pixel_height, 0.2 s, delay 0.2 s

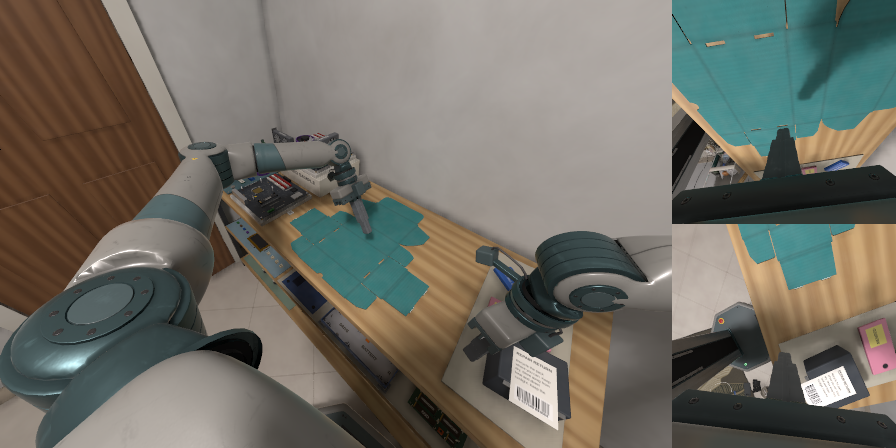R 260 470 141, -6 100 -2, 94 7 34, 0. L 100 521 522, 38 84 -38, 71 0 71, 0. Base. Head 35 43. Camera 616, 0 69 72, 100 0 0

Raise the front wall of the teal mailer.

R472351146 L380233096500505500500 B505517522
